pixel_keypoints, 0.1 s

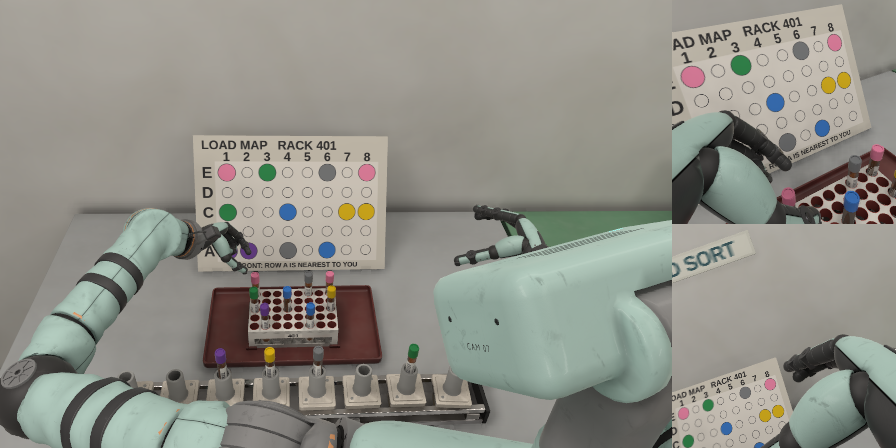R 189 15 784, -84 -2 55, 42 -67 62, 81, tips 13 -10 103, 18 89 104, 3 90 105. L -165 63 1017, 59 65 49, -2 62 -79, 23, tips 13 -15 104, 13 -64 105, 6 -36 62. Camera 883, 5 -78 -62

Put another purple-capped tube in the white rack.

R724519500623553500643480500 L354508464399590460405561466t500501499i499499500m500500500
